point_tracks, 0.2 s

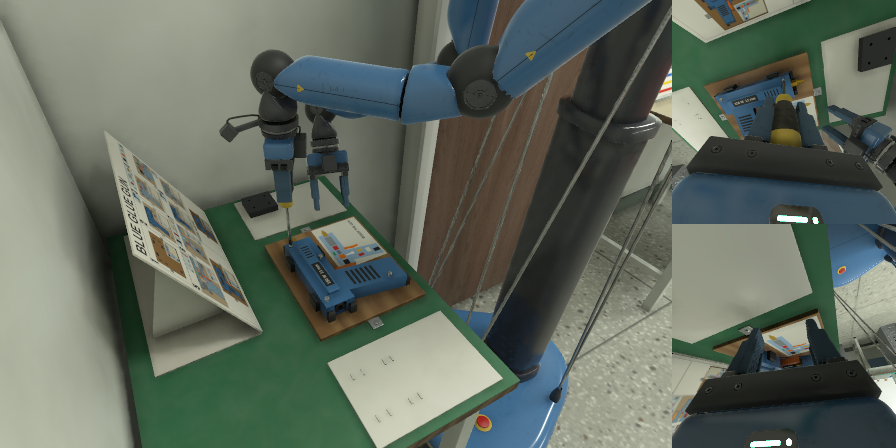R -11 -50 1036, 11 98 15, 98 -13 14, 60. L -98 -65 829, 1 79 62, -1 -62 79, 30. Base. Camera 1432, -1 -78 -62
0: (324.8, 152.4, 1.017)
1: (314.0, 204.5, 1.030)
2: (346.6, 200.4, 1.041)
10: (278.8, 132.3, 0.754)
11: (285.3, 182.2, 0.848)
12: (283.1, 196.7, 0.809)
base: (0.000, 0.000, 0.000)

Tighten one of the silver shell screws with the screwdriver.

0: (324.9, 152.3, 1.017)
1: (314.1, 204.5, 1.030)
2: (346.6, 200.4, 1.041)
10: (278.9, 130.9, 0.753)
11: (282.9, 185.5, 0.834)
12: (286.2, 190.7, 0.820)
